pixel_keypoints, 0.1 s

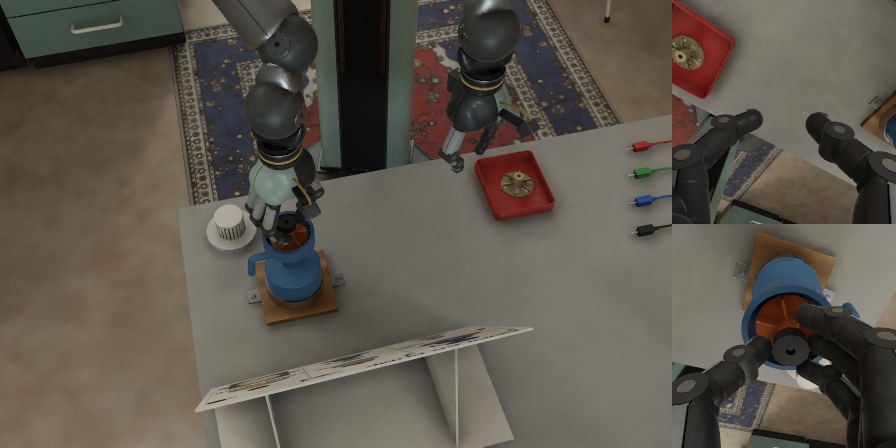R -69 -6 1177, 3 60 80, -83 46 -31, 25, tips 0 -18 145, 23 17 146, 0 25 146, -23 16 147. L 201 -105 1187, 3 59 80, -75 55 -38, 31, tips 0 25 145, 23 -102 129, 0 -23 146, -23 -100 132. Base. Camera 1135, -3 -59 -81

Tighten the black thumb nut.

R446415500459488498445499503t500515492i500493497m500488497r500493497 L641308500621407501642383499t500500500i500500500m500501500r500496496 B500500500
